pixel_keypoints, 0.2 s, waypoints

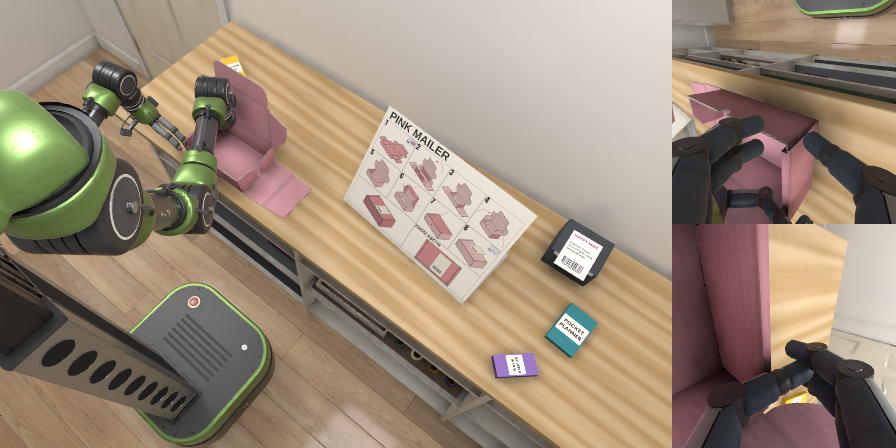R -376 -316 1348, -54 -19 82, -58 -62 -52, 0, tips 0 14 133, 12 10 148, -12 10 148. L -443 -228 1294, 55 59 59, -58 -24 78, 33, tips 0 26 145, 12 -25 147, -12 -25 146. Base. Camera 1117, 0 -47 -88

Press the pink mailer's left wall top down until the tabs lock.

R386345513375349511370341511t500481511i500495499m500495498 L306344518337391511341393516t500499499i500500500m500500500 B500500500
